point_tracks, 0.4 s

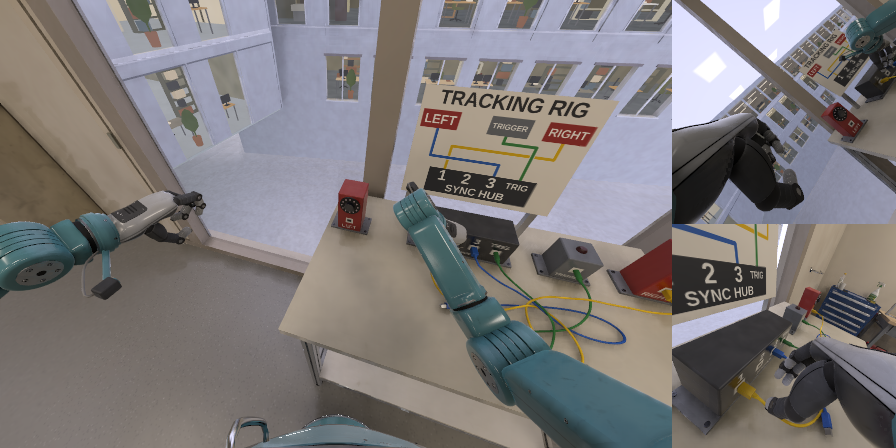R 277 50 641, 7 39 92, 98 14 -14, 28, tips 15 25 124, 24 68 125, 7 69 125. L -291 -4 494, 24 19 95, -50 87 -5, 16, tips 17 -25 107, 17 -68 108, 6 -43 74. Base. Head 0 46. Camera 605, 0 -70 -72
0: (455.0, 224.4, 0.530)
1: (428.3, 240.0, 0.644)
2: (446.9, 242.7, 0.637)
3: (0.015, 0.025, 0.124)
4: (0.024, 0.068, 0.125)
5: (0.007, 0.069, 0.125)
10: (136.1, 205.7, 0.380)
11: (191.3, 228.4, 0.493)
12: (200.4, 213.5, 0.495)
13: (0.017, -0.025, 0.107)
14: (0.017, -0.068, 0.108)
15: (0.006, -0.043, 0.074)
base: (0.000, 0.000, 0.000)
head: (0.002, 0.802)

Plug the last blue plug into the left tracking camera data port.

0: (471.2, 224.0, 0.506)
1: (436.2, 242.5, 0.615)
2: (454.0, 241.0, 0.618)
5: (0.006, 0.069, 0.125)
10: (136.2, 205.7, 0.380)
11: (191.3, 228.4, 0.493)
12: (200.5, 213.4, 0.495)
14: (0.017, -0.068, 0.107)
15: (0.006, -0.044, 0.074)
